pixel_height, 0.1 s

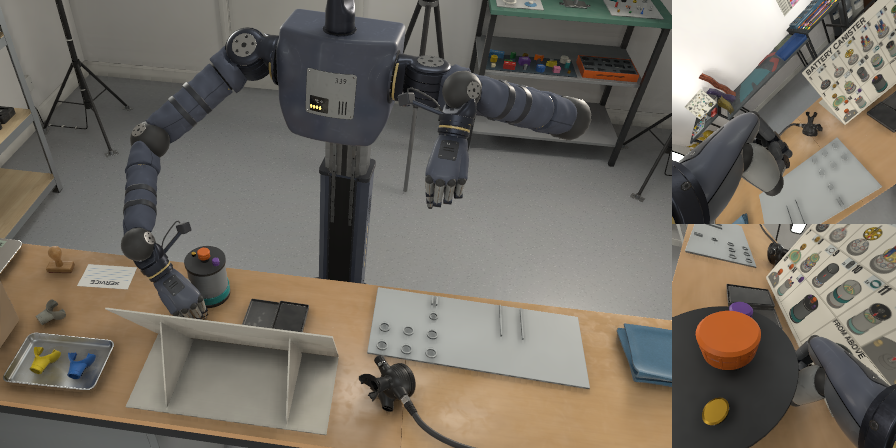R -289 1097 922, 19 97 18, 68 0 -73, 4, tips 15 32 125, 16 59 126, 6 44 70, -10 40 62, -21 39 56. L 212 740 911, 0 100 0, 27 0 96, 0, tips 21 -44 80, 17 -48 124, 6 -43 74, -10 -40 66, -22 -38 60. Base. Camera 1112, 2 66 75, 100 -3 0

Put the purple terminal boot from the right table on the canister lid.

R198311014500500500496t500509498i501493498m500500497r500501498l500501498 L431202373t500500500i500500500m500500500r500500500l500500500 B500500500
